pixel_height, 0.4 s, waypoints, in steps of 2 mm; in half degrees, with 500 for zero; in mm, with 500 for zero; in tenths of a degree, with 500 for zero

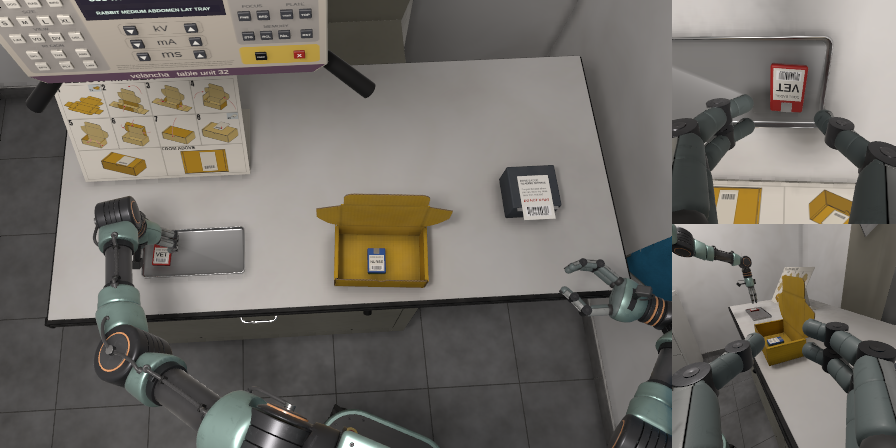R 490 1200 305, -93 0 37, 37 1 93, 33, tips 0 -26 146, 12 24 147, -12 24 147. L -412 1354 429, 3 100 7, -100 3 1, 53, tips 0 36 145, 12 -34 146, -12 -34 146. Base. Camera 2234, 1 94 33, 100 -1 0

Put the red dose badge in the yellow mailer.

R570279517500500500499t500501500i500499500m500499500 L161251409500501500499t500500500i500500500m500500500
